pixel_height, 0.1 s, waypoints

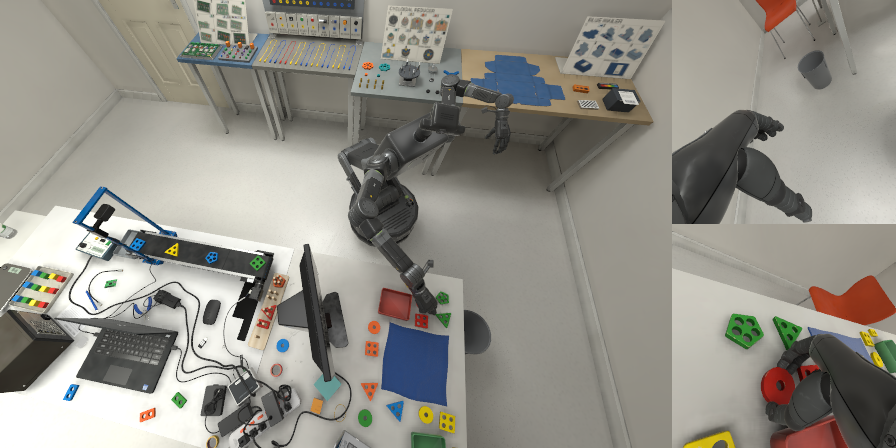R 336 1148 216, -1 100 0, 68 0 -73, 45, tips 15 17 124, 24 77 125, 6 77 125, -10 41 58, -21 41 53. L 836 1090 1071, 0 100 0, -12 0 99, 96, tips 15 12 123, 21 -106 124, 4 -106 125, -13 -107 122, -28 -104 102. Base. Camera 1163, -3 88 47, 100 3 0

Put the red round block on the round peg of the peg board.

R423302027500500499486t501516497i499491498m500492498r500500499l500500500 L490143073500500500500 B500500500
